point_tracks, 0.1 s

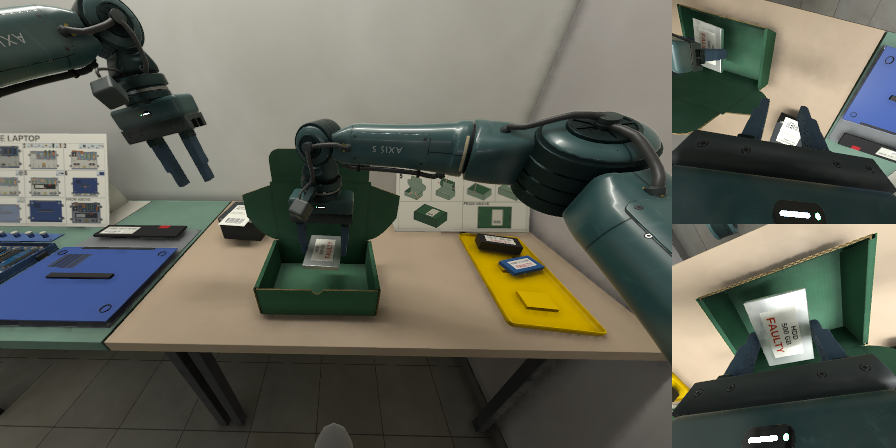R -25 49 459, 0 85 53, -100 -5 8, 69. L -257 -86 405, 21 83 52, -98 17 13, 40. Base. Camera 406, 0 -84 -54
0: (321.0, 193.2, 0.396)
1: (344.8, 248.2, 0.456)
2: (301.5, 245.7, 0.463)
10: (150.2, 101.7, 0.342)
11: (178.0, 178.6, 0.409)
12: (208.0, 172.0, 0.401)
base: (0.000, 0.000, 0.000)

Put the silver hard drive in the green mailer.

0: (301.1, 206.1, 0.414)
1: (324.0, 256.6, 0.477)
2: (286.8, 255.7, 0.479)
10: (149.9, 101.7, 0.342)
11: (177.9, 178.7, 0.408)
12: (207.8, 172.0, 0.401)
